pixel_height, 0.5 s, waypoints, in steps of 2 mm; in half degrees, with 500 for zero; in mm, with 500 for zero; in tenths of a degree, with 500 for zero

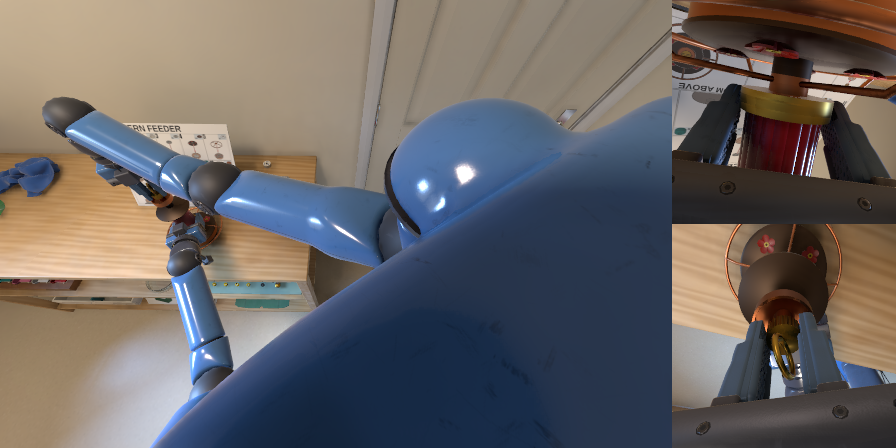R -503 493 392, 0 100 0, 90 0 43, 26. L -503 655 391, -45 38 81, -88 0 -48, 65. Base. Camera 1584, 0 86 51, 100 0 0

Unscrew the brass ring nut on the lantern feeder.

R154191546500444500516 L187221465500500500489 B500500500
